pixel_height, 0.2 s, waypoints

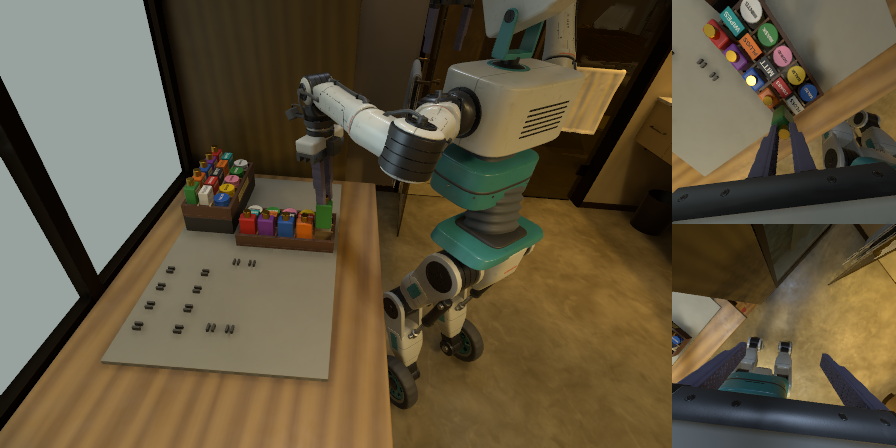R 351 222 1226, 0 100 0, 84 0 55, 128. L 2 490 746, 10 99 -6, 52 0 85, 19. Base. Camera 664, 4 61 79, 100 -6 0

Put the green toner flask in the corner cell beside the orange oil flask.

R442047442 L323203152500500500496 B500500500
